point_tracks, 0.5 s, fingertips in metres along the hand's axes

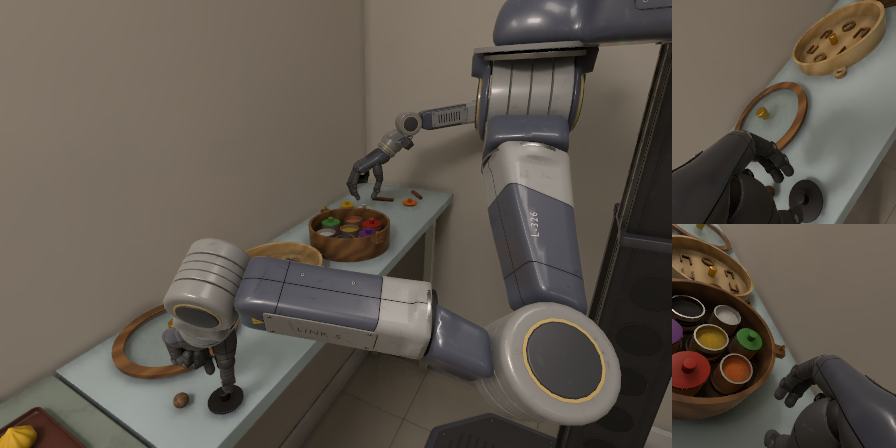R 88 -87 1109, -3 92 38, -99 2 -11, 33, tips 15 23 124, 24 71 125, 6 70 125, -10 41 65, -21 39 59. L -163 211 528, 5 92 39, 60 28 -75, 32, tips 15 -23 125, 23 -70 126, 7 -70 125, -10 -40 66, -21 -39 59. Base. Camera 448, -5 -92 -39
0: (367.0, 153.7, 1.063)
1: (373.2, 193.7, 1.112)
2: (355.8, 193.9, 1.106)
3 thumb: (0.015, 0.023, 0.124)
4 index: (0.024, 0.071, 0.125)
5 middle: (0.006, 0.070, 0.125)
6 ring: (-0.010, 0.041, 0.065)
7 little: (-0.021, 0.039, 0.059)
10: (203.7, 300.9, 0.481)
11: (227.0, 382.9, 0.509)
12: (213.5, 361.4, 0.548)
13 thumb: (0.015, -0.023, 0.125)
14 index: (0.023, -0.070, 0.126)
15 middle: (0.007, -0.070, 0.125)
16 ring: (-0.010, -0.040, 0.066)
17 little: (-0.021, -0.039, 0.059)
base: (0.000, 0.000, 0.000)

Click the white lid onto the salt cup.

0: (366.8, 156.4, 1.162)
1: (371.4, 193.5, 1.209)
2: (355.3, 192.6, 1.208)
6 ring: (-0.010, 0.041, 0.066)
10: (203.9, 300.7, 0.481)
11: (227.1, 382.7, 0.509)
12: (213.5, 361.1, 0.548)
15 middle: (0.007, -0.071, 0.125)
